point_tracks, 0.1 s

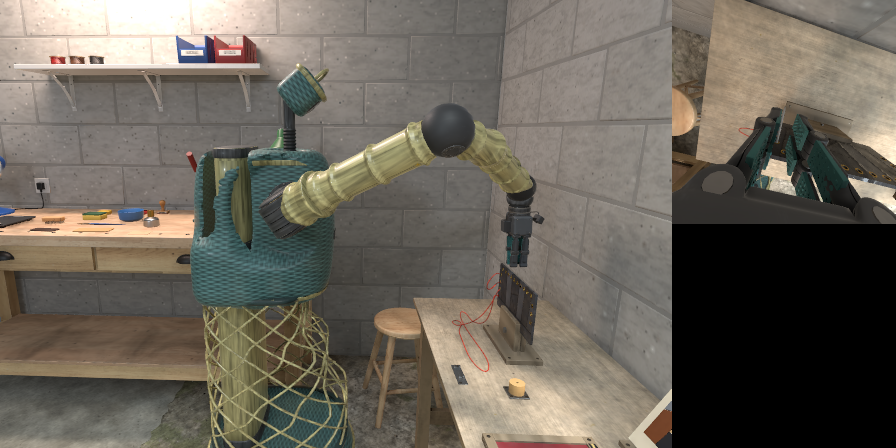R 568 113 1333, 4 98 21, -5 22 -97, 18. Base. Camera 1326, 0 -98 -22
0: (517.7, 221.8, 1.307)
1: (513.6, 257.3, 1.352)
2: (518.0, 260.9, 1.315)
base: (0.000, 0.000, 0.000)

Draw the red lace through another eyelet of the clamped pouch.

0: (514.8, 230.9, 1.315)
1: (511.1, 265.9, 1.359)
2: (515.4, 269.8, 1.322)
